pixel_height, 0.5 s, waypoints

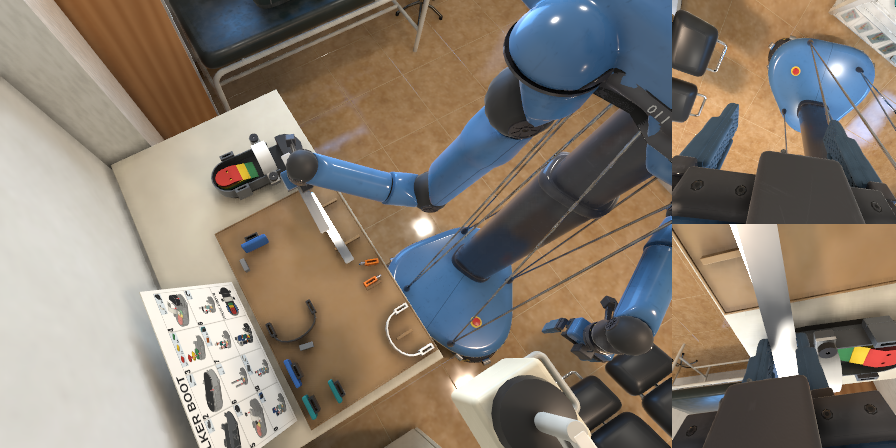R -117 996 494, -14 94 31, -88 3 -48, 27. L 572 1017 50, 0 100 0, -78 0 63, 94. Base. Camera 1121, -1 94 34, 100 1 0

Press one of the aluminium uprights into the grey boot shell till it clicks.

R248152239543502527473 L565340104 B500500500
